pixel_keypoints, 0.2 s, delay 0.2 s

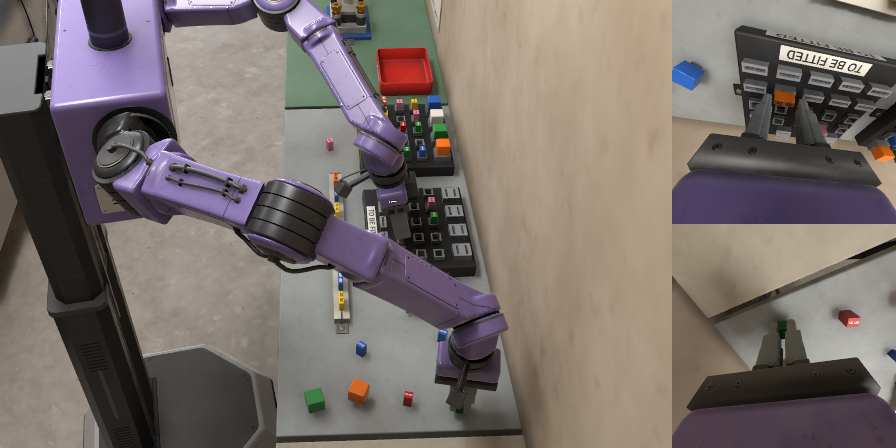R 203 289 1277, 0 72 70, -99 -11 12, 11. L 125 0 1498, 23 69 68, -3 -70 72, 35. Base. Camera 1987, -1 -72 -70

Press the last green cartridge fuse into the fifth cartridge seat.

R630697501628764501616761500 L534377488540434491542466488 B500500500
